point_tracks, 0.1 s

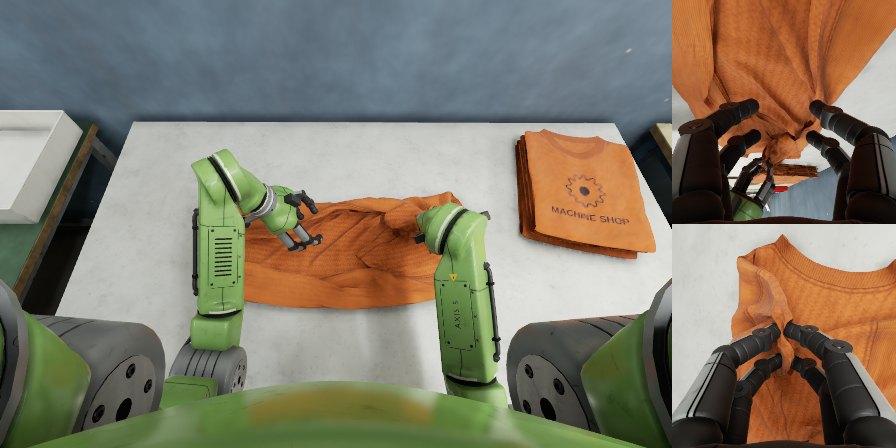R 221 13 716, 16 0 99, 35 93 -5, 0, tips 19 -8 148, 18 7 148, -18 8 148, -18 -6 148. L -61 4 690, 46 29 84, -18 -90 40, 50, tips 19 33 147, 18 -33 146, -18 -33 147, -18 33 147. Base. Head 0 63. Camera 718, 0 -45 -89
0: (440.0, 229.9, 0.597)
1: (429.3, 224.5, 0.716)
2: (432.5, 232.6, 0.715)
3: (0.019, -0.008, 0.148)
4: (0.018, 0.007, 0.148)
5: (-0.018, 0.008, 0.148)
6: (-0.018, -0.006, 0.148)
10: (273.8, 207.2, 0.589)
11: (305.2, 211.2, 0.704)
12: (309.7, 239.4, 0.676)
13: (0.019, 0.033, 0.147)
14: (0.018, -0.033, 0.146)
15: (-0.018, -0.033, 0.147)
16: (-0.018, 0.033, 0.147)
base: (0.000, 0.000, 0.000)
head: (-0.001, 1.101)

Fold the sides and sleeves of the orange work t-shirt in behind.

0: (443.3, 216.8, 0.584)
1: (430.5, 216.2, 0.704)
2: (433.5, 224.6, 0.702)
3: (0.018, 0.029, 0.123)
4: (0.018, -0.042, 0.109)
5: (-0.018, -0.038, 0.110)
6: (-0.018, 0.040, 0.110)
10: (273.8, 207.0, 0.589)
11: (305.1, 211.1, 0.704)
12: (309.6, 239.3, 0.676)
14: (0.018, -0.033, 0.147)
